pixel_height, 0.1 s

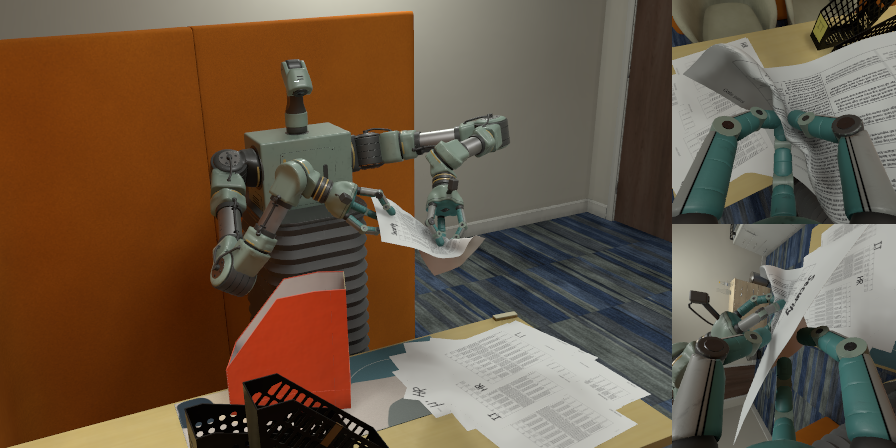R 93 530 1467, 88 46 -6, -45 87 19, 32, tips 0 -24 147, 20 12 147, -21 13 147. L 236 597 1463, -9 69 -71, -80 -48 -37, 1, tips 0 13 143, 9 -5 143, 2 -1 144. Camera 928, -2 34 94, 100 4 0

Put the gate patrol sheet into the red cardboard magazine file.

R384218399500500500490t500505500i495497500m505497500 L444243331500500500533t500474482i469517472m532520463
